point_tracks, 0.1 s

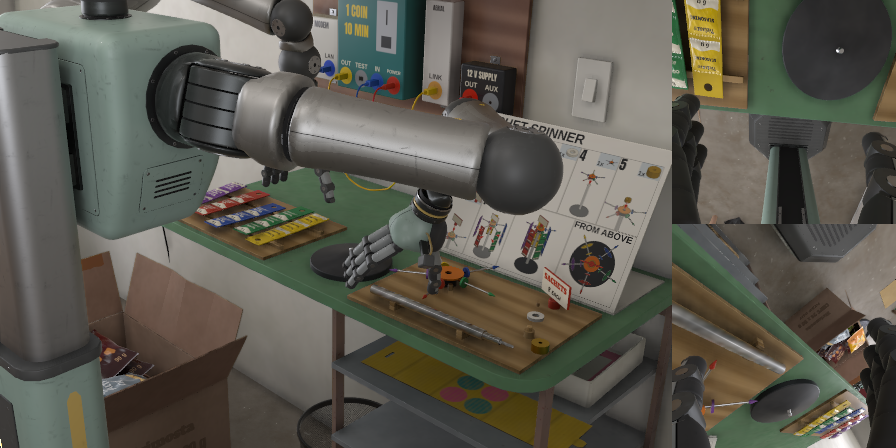R 94 90 1380, -33 74 58, -94 -19 -29, 126, tips 0 -75 145, 23 74 147, 0 74 147, -23 74 147. L -67 -74 1586, -1 93 37, 72 26 -64, 126, tips 0 76 145, 23 -74 147, 0 -74 147, -23 -74 147. Base. Camera 682, 0 -93 -37
0: (420.3, 223.6, 1.310)
1: (432.1, 285.0, 1.401)
2: (350.8, 269.8, 1.359)
3: (0.000, -0.075, 0.145)
4: (0.023, 0.074, 0.147)
5: (0.000, 0.074, 0.147)
6: (-0.023, 0.074, 0.147)
10: (299.4, 122.7, 1.542)
11: (327.3, 193.4, 1.539)
12: (274.1, 175.5, 1.633)
13: (0.000, 0.076, 0.145)
14: (0.023, -0.074, 0.147)
15: (0.000, -0.074, 0.147)
16: (-0.023, -0.074, 0.147)
base: (0.000, 0.000, 0.000)

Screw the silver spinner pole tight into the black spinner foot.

0: (415.1, 220.6, 1.326)
1: (427.8, 279.3, 1.421)
2: (349.7, 274.5, 1.363)
10: (299.3, 122.8, 1.542)
11: (327.3, 193.5, 1.539)
12: (274.0, 175.7, 1.633)
